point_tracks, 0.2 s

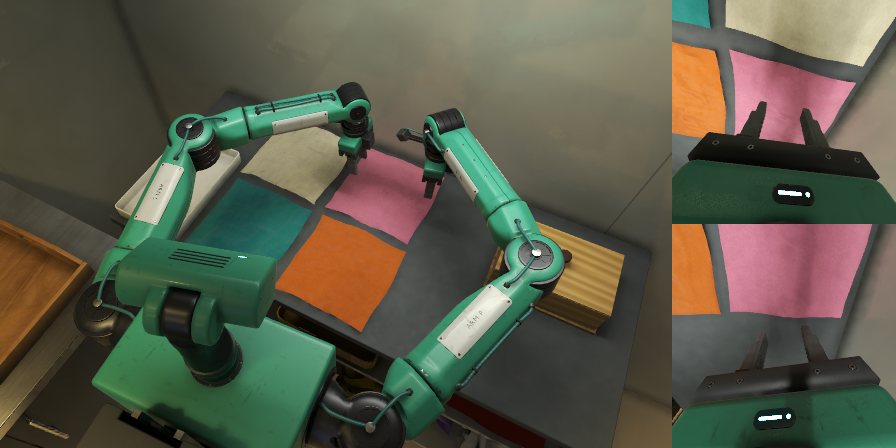R 241 -100 1271, 1 55 84, 28 -81 52, 50. L 60 -165 1330, 10 57 82, 43 -76 48, 51. Base. Camera 1132, -1 -55 -84
0: (437.2, 152.7, 1.170)
1: (427.1, 194.5, 1.253)
2: (431.9, 173.5, 1.289)
10: (354.2, 128.6, 1.232)
11: (362.7, 151.9, 1.347)
12: (351.8, 170.6, 1.313)
base: (0.000, 0.000, 0.000)

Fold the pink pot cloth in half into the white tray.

0: (434.0, 152.7, 1.178)
1: (422.5, 193.9, 1.261)
2: (430.7, 173.9, 1.296)
10: (356.6, 128.7, 1.236)
11: (362.9, 151.7, 1.352)
12: (351.4, 169.9, 1.318)
base: (0.000, 0.000, 0.001)
